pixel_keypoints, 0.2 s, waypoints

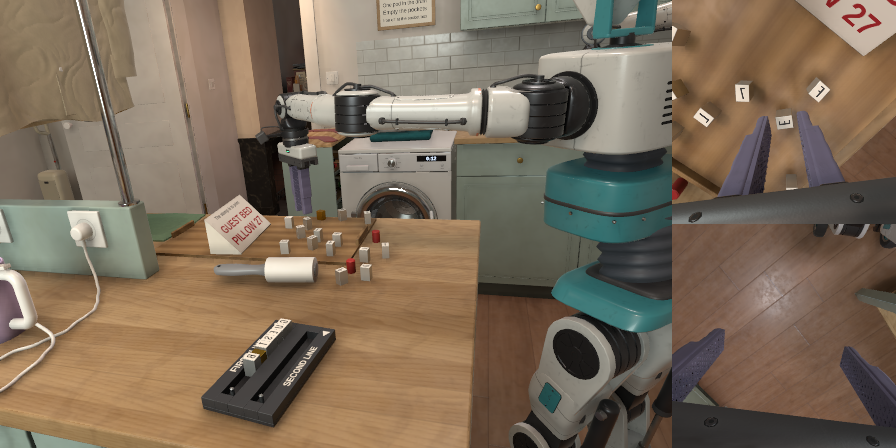R 718 -273 1352, 8 94 34, -89 22 -41, 128. L -84 -43 1218, 9 94 33, -52 -24 82, 30. Base. Camera 433, -8 -94 -34

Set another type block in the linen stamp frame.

R750294500 L461406499462471499471477499 B500500500
